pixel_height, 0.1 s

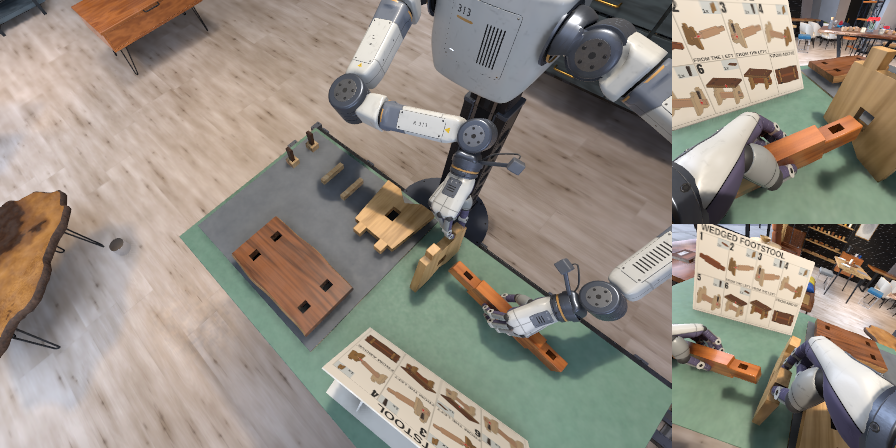R 212 762 370, 21 94 -26, -75 -1 -66, 11, tips 15 29 124, 16 65 125, 6 45 63, -10 43 56, -22 42 51. L 304 886 221, -39 79 47, 78 0 63, 24, tips 15 -26 124, 21 -65 126, 4 -65 125, -12 -63 121, -28 -63 109. Base. Camera 946, -9 88 46, 100 10 0

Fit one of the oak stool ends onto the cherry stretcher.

R456229182501495499489t506538482i507461479m500500500r500500500l500500500 L489302061500500500485t501460482i499524491m500510496r500507498l500502499 B500500500
